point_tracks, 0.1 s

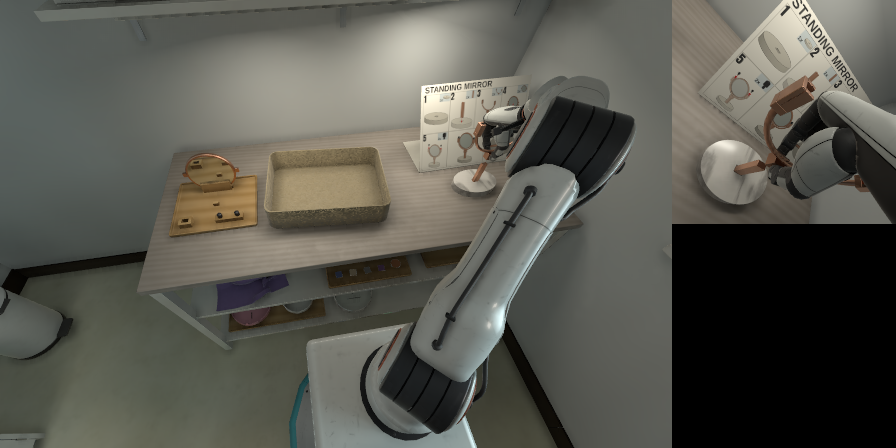R 511 -240 915, 22 54 81, -17 -80 58, 6, tips 22 45 176, 23 82 178, 9 64 89, -14 61 79, -31 59 72. Base. Camera 1526, 0 -60 -80
0: (499.2, 119.8, 0.818)
1: (491.6, 153.0, 0.908)
2: (487.7, 147.9, 0.923)
3: (0.022, 0.045, 0.176)
4: (0.023, 0.082, 0.178)
5: (0.009, 0.064, 0.089)
6: (-0.014, 0.061, 0.079)
7: (-0.031, 0.059, 0.072)
base: (0.000, 0.000, 0.000)

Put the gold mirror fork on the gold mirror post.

0: (497.7, 122.2, 0.824)
1: (490.1, 154.1, 0.916)
2: (487.1, 150.2, 0.927)
3: (0.024, 0.063, 0.171)
4: (0.025, 0.066, 0.172)
